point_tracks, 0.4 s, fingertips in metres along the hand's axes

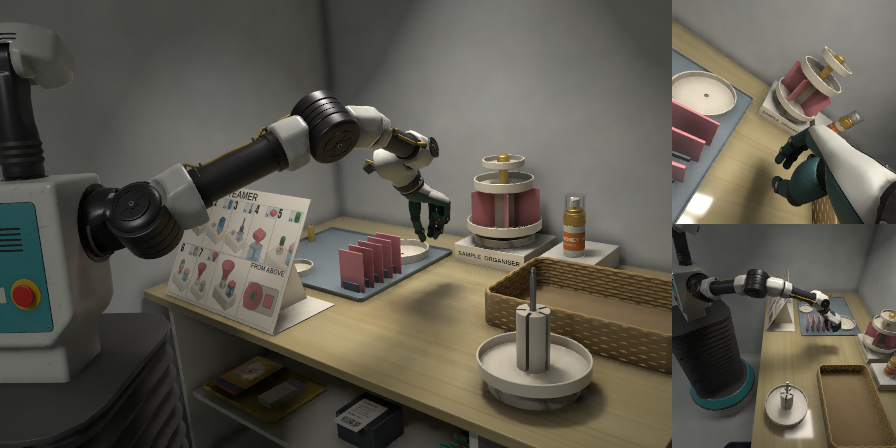R 213 24 1480, 9 96 28, 79 -24 57, 16, tips 15 32 124, 23 62 126, 6 63 125, -10 40 66, -22 39 60. Base. Camera 1399, -9 -96 -28
0: (423.8, 182.9, 1.446)
1: (421.2, 235.3, 1.469)
2: (432.1, 231.3, 1.490)
3 thumb: (0.015, 0.032, 0.124)
4 index: (0.023, 0.062, 0.126)
5 middle: (0.006, 0.063, 0.125)
6 ring: (-0.010, 0.040, 0.066)
7 little: (-0.022, 0.039, 0.060)
base: (0.000, 0.000, 0.000)

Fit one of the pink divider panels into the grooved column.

0: (423.9, 182.9, 1.446)
1: (421.3, 235.2, 1.469)
2: (432.1, 231.3, 1.490)
4 index: (0.023, 0.063, 0.126)
5 middle: (0.006, 0.063, 0.126)
7 little: (-0.021, 0.039, 0.059)
base: (0.028, 0.007, 0.151)
